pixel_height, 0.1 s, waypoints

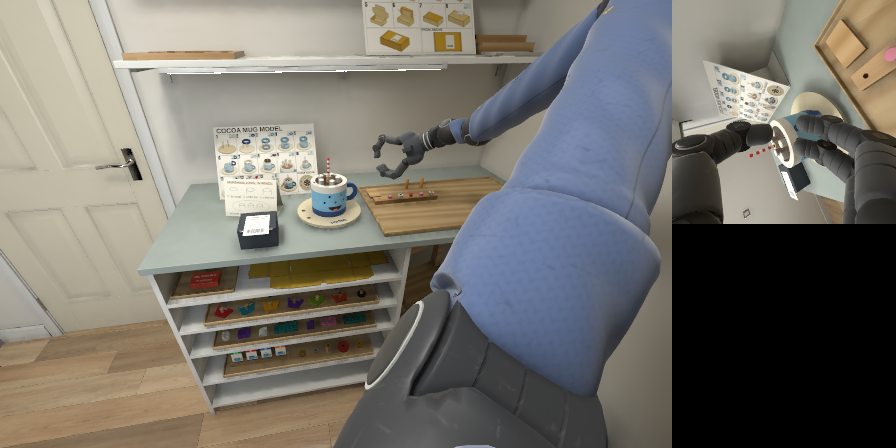R 150 365 1006, -75 51 41, 36 85 -39, 24, tips 0 -24 159, 15 22 160, -15 22 160. Base. Head -60 32. Camera 559, 0 53 85, 100 0 0

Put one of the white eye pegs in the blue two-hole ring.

R386161187453532506500t500500500i500500500m500500500 B500500500 E502500
